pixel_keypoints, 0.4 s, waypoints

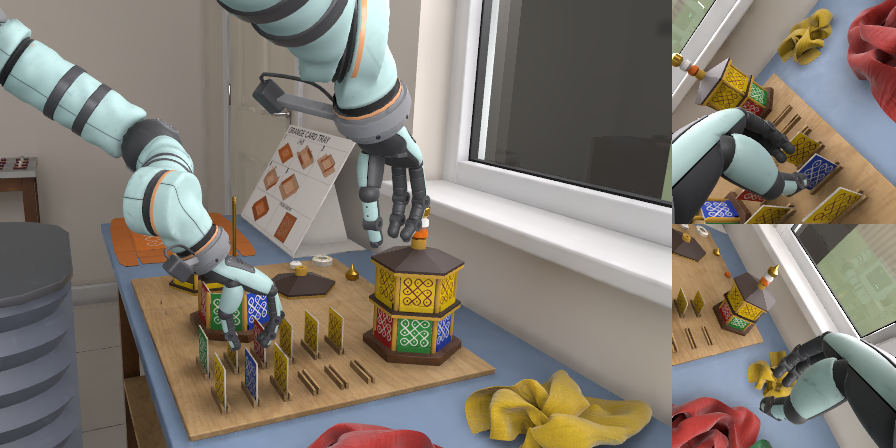R 50 7 570, -4 97 25, 64 -17 75, 23, tips 13 21 105, 18 57 105, 3 57 105. L -107 143 739, -4 97 25, -91 7 -41, 23, tips 13 -21 105, 18 -57 106, 4 -57 105. Base. Camera 415, 3 -97 -25

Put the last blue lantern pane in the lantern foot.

R557319501536514501562502501t500500499i500501500m500501500 L414544506399684505428676503t500500500i500500500m500500500 B500500500
